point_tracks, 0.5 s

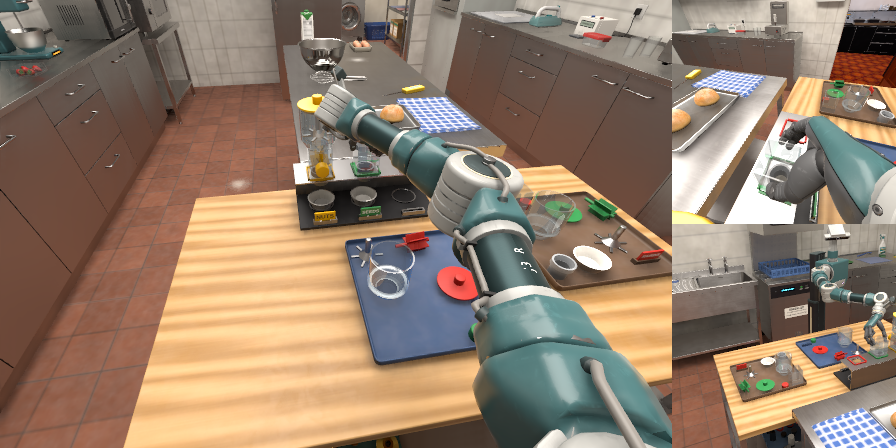R 85 -205 818, -10 23 97, 99 -11 13, 58, tips 14 7 124, 24 80 126, 6 80 126, -10 43 56, -22 42 51. Base. Head -30 41. Camera 578, 0 -75 -66
0: (378.4, 119.0, 0.702)
1: (353.0, 145.5, 0.813)
2: (382.2, 143.1, 0.823)
3: (0.014, 0.007, 0.124)
4: (0.024, 0.080, 0.126)
5: (0.006, 0.080, 0.126)
6: (-0.010, 0.043, 0.056)
7: (-0.022, 0.042, 0.051)
base: (0.000, 0.000, 0.000)
head: (-0.527, 0.712)

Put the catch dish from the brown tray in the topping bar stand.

0: (379.9, 109.9, 0.685)
1: (351.2, 138.4, 0.796)
2: (386.0, 135.6, 0.807)
3: (0.015, 0.002, 0.124)
4: (0.024, 0.090, 0.126)
5: (0.006, 0.091, 0.126)
6: (-0.010, 0.041, 0.061)
7: (-0.022, 0.040, 0.055)
